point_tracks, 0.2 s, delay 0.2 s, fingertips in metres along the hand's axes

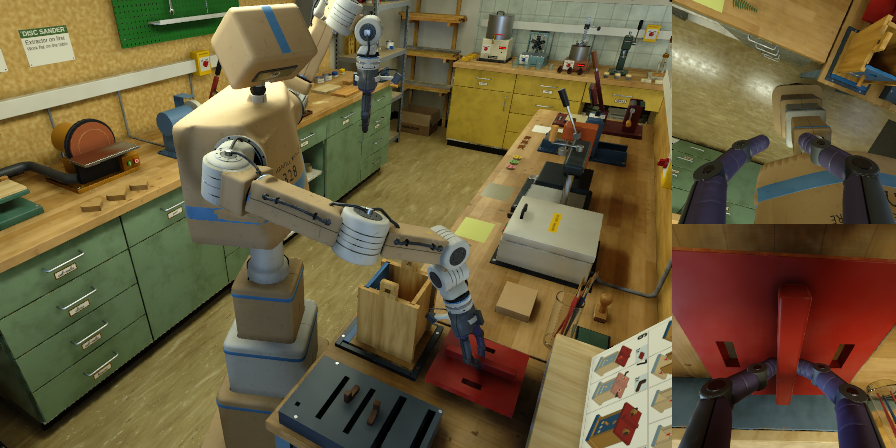R 325 311 1029, 37 88 29, 49 -45 75, 12, tips 0 -12 145, 0 17 146. L 81 -271 1226, 0 86 50, -14 50 -86, 30, tips 0 23 146, 0 -23 146. Base. Camera 813, 1 -86 -51
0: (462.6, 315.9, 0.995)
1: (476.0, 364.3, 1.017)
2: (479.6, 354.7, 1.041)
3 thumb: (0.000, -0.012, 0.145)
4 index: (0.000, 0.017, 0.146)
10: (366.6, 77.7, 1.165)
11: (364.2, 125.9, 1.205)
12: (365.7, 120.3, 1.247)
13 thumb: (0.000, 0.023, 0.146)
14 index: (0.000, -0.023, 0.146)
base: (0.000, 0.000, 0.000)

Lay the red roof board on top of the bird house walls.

0: (470.6, 274.2, 0.937)
1: (485.2, 324.6, 0.964)
2: (487.4, 318.9, 0.979)
3 thumb: (0.000, 0.022, 0.121)
4 index: (0.000, -0.034, 0.105)
10: (366.5, 77.7, 1.165)
11: (364.1, 126.0, 1.204)
12: (365.6, 120.2, 1.247)
14 index: (0.000, -0.024, 0.146)
